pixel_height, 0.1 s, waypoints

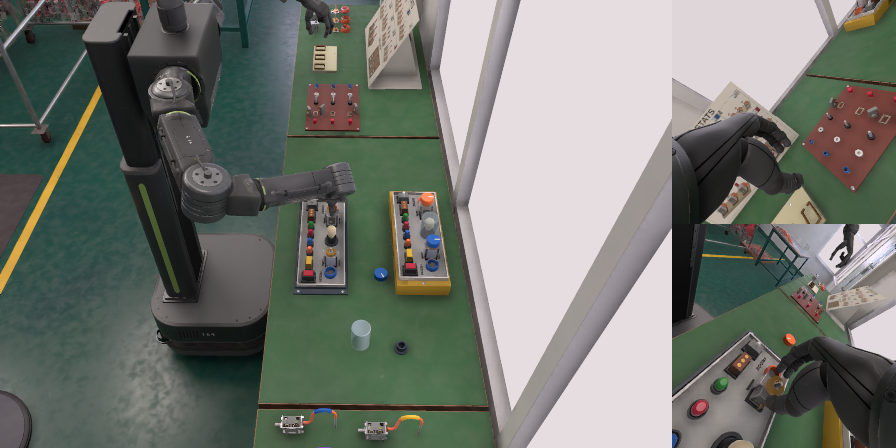R -3 1026 1008, 0 100 -1, -1 1 100, 31, tips 13 17 105, 20 60 105, 5 61 106, -8 34 55, -18 33 50. L -49 899 1655, 0 100 0, -96 0 26, 36, tips 13 -15 105, 20 -64 106, 6 -64 105, -9 -34 55, -18 -33 50. Base. Camera 1090, 0 74 68, 100 -1 0

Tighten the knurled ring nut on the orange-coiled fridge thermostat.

R331206061501455501499t499499500m500500500r500500500l500500500 L318031191500500500501t499501500r500500500l500500500 B500499500
